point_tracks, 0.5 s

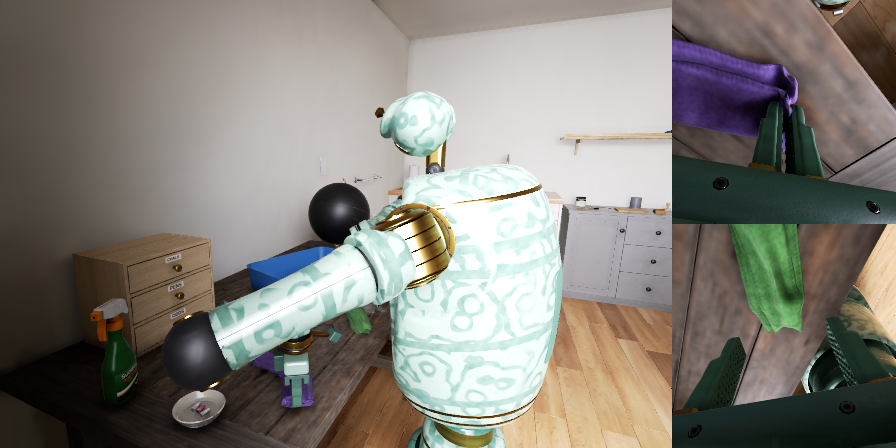R 85 237 1117, 2 98 20, 99 -5 15, 70. L -83 370 787, 0 97 23, 13 23 -96, 5. Base. Camera 539, 0 -98 -19
0: (363.0, 263.5, 1.094)
1: (348.4, 302.8, 1.111)
2: (377.5, 300.4, 1.124)
10: (294.6, 346.4, 0.759)
11: (296.2, 401.1, 0.774)
12: (295.8, 393.0, 0.799)
base: (0.000, 0.000, 0.000)

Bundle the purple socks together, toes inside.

0: (363.1, 263.5, 1.094)
1: (348.4, 302.8, 1.111)
2: (377.5, 300.4, 1.124)
10: (294.3, 323.9, 0.806)
11: (296.2, 382.1, 0.788)
12: (295.9, 377.8, 0.813)
